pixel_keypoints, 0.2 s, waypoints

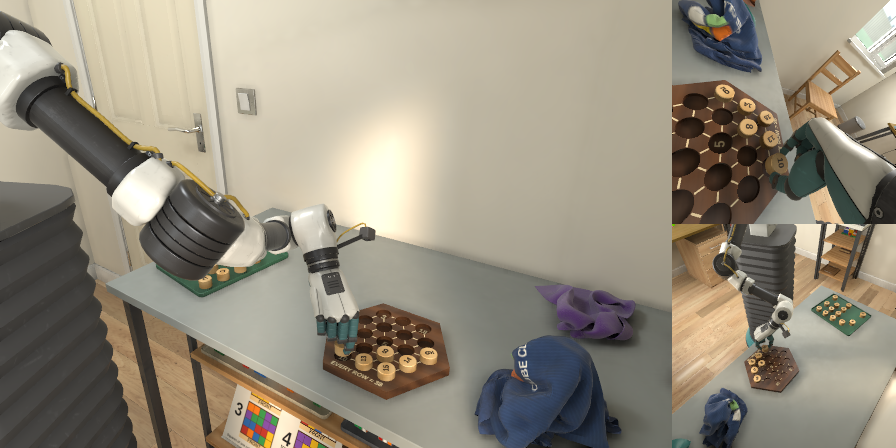R 13 218 821, 1 92 40, 35 37 -86, 17, tips 16 23 124, 15 66 125, 7 44 65, -10 42 58, -21 41 53. Base. Camera 1359, -1 -92 -40

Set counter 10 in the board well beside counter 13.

R506593502503671494508681510t500507499i501493498m500500500r500501499l500500500 B500500500
